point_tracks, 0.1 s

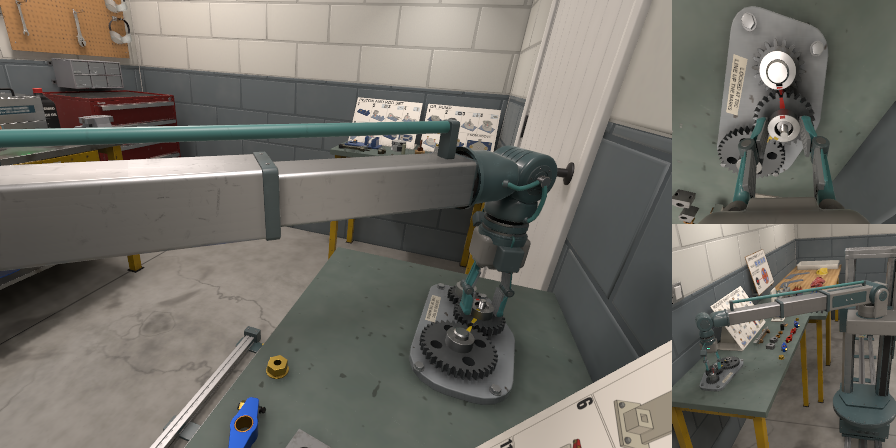R 247 136 590, -7 92 39, 100 7 1, 40. Base. Camera 399, 7 -92 -39
0: (499.1, 240.0, 0.543)
1: (463.7, 302.6, 0.590)
2: (498.8, 305.0, 0.590)
base: (0.000, 0.000, 0.000)

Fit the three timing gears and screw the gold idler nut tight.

0: (498.4, 242.9, 0.545)
1: (466.6, 305.3, 0.592)
2: (494.6, 307.2, 0.592)
